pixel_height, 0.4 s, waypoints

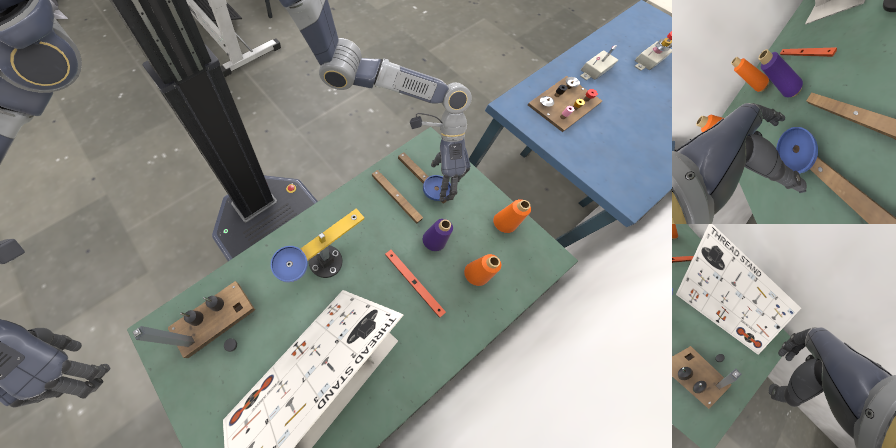R -397 546 11, 0 100 0, 78 0 -62, 48, tips 15 15 124, 24 78 125, 7 78 125, -10 40 66, -22 39 60. L 293 840 504, 0 100 0, -16 0 99, 96, tips 15 11 123, 24 -104 125, 6 -105 125, -10 -40 66, -21 -39 59. Base. Camera 900, -1 92 40, 100 1 0

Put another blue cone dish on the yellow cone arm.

Rt500501500i500500500m500499500r500500500l500500500 L437183040500501499500t500500500i500500500m500500500l501500499 B500500500
